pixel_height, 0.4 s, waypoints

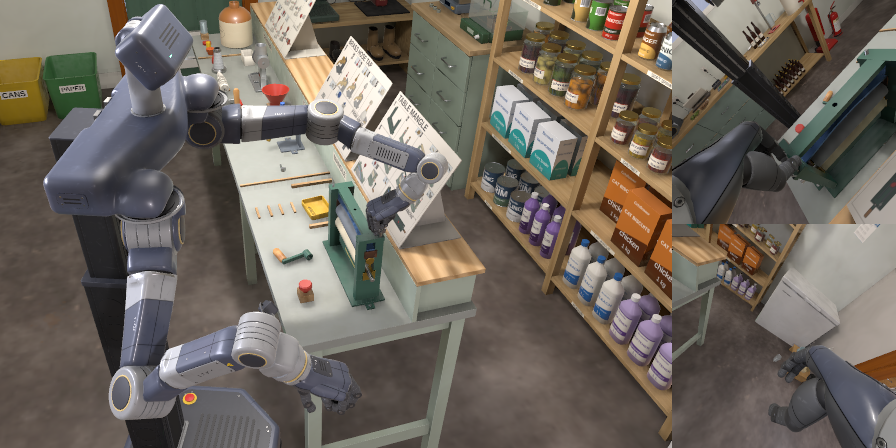R 4 922 677, 0 100 0, 98 0 20, 40, tips 15 20 124, 23 74 125, 6 75 125, -10 40 66, -21 39 59. L 135 1000 1274, -1 100 0, 100 1 5, 0, tips 33 -46 120, 16 -54 124, 7 -45 62, -10 -43 56, -22 -41 51. Base. Camera 1243, 1 61 79, 100 -2 0

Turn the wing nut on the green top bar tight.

R326402322500500500500t500500500i500501500r500500500l499500500 L378231243499500500500t488474484i508534479m500500500r500500500l501500500 B500500500
